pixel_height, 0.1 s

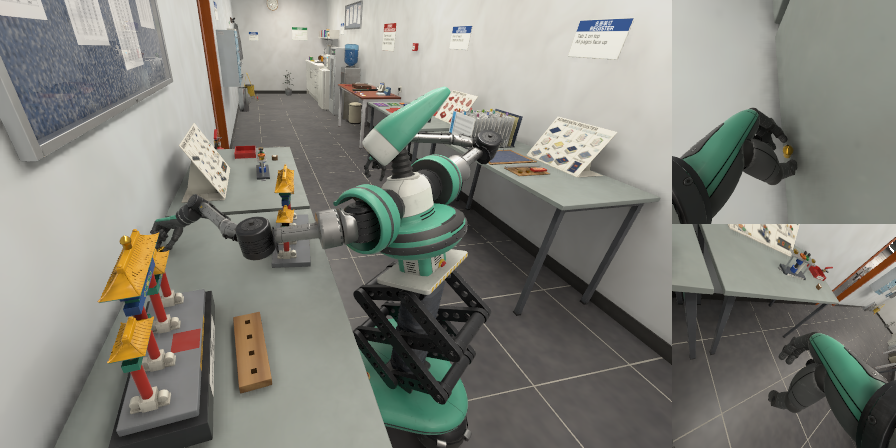R 194 539 1385, 0 100 0, -79 0 61, 51, tips 15 14 124, 24 80 125, 7 80 125, -10 41 66, -21 39 59. L -596 658 946, -39 76 -52, 80 0 -60, 18, tips 15 -24 124, 15 -70 125, 6 -43 74, -10 -40 66, -21 -39 60. Base. Camera 672, 2 50 87, 100 -3 0

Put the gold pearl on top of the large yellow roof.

R374175133t500500500i500500500m500500500r500500500l501500499 L162247013500500500495t500496500i500503500m500500500r500500499l500500500
